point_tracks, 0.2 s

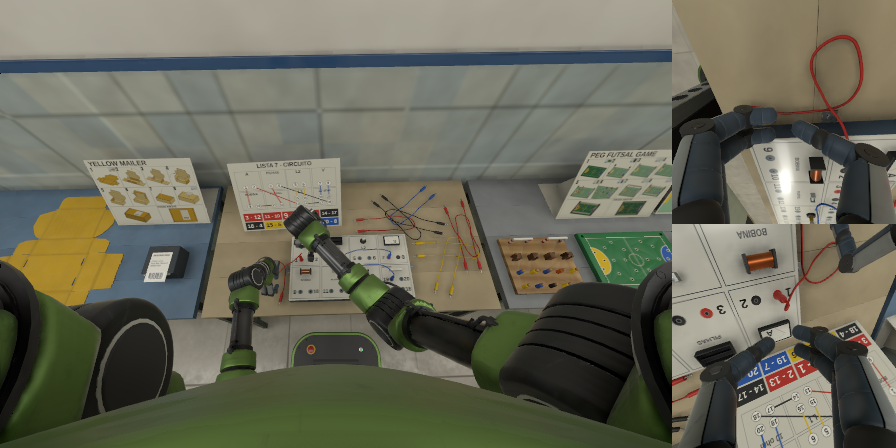R -105 73 938, -33 29 90, -94 -18 -29, 19, tips 0 -19 145, 12 18 146, -12 18 147. L -223 216 957, 9 51 85, 16 -85 50, 15, tips 0 17 130, 12 -15 131, -12 -15 131. Base. Head 0 62. Camera 1004, 0 -47 -88
0: (314.8, 234.8, 0.830)
1: (311.3, 243.9, 0.943)
2: (300.8, 242.1, 0.932)
3: (0.000, -0.019, 0.145)
4: (0.012, 0.018, 0.146)
5: (-0.012, 0.018, 0.147)
10: (264.5, 269.6, 0.854)
11: (276.0, 276.8, 0.965)
12: (273.5, 285.9, 0.948)
13: (0.000, 0.017, 0.130)
14: (0.012, -0.015, 0.131)
15: (-0.012, -0.015, 0.131)
base: (0.000, 0.000, 0.000)
head: (0.000, 1.082)

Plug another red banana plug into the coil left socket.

0: (314.8, 234.7, 0.831)
1: (311.4, 243.8, 0.944)
2: (300.8, 242.1, 0.932)
10: (275.0, 276.1, 0.879)
11: (283.0, 280.9, 0.992)
12: (280.3, 289.8, 0.976)
15: (-0.012, -0.016, 0.131)
